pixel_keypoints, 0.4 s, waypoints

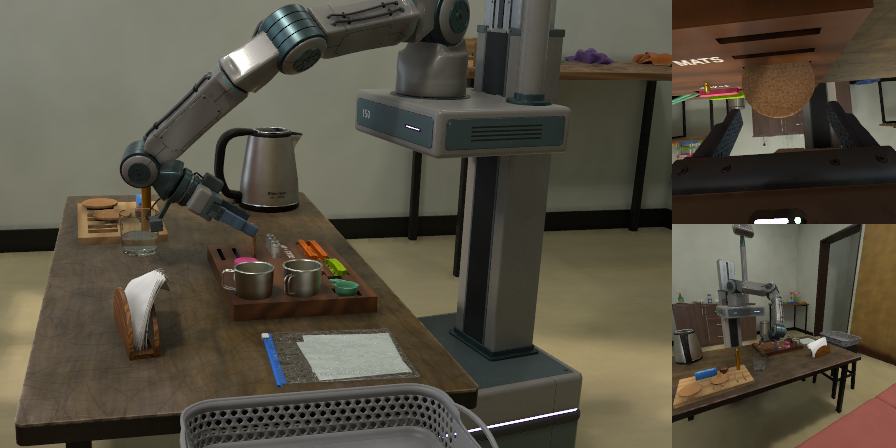R -170 -2 1641, 81 47 35, -25 -25 93, 92. Base. Camera 512, 4 -97 -26

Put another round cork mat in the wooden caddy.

R336355538370442532372424532 B500500500
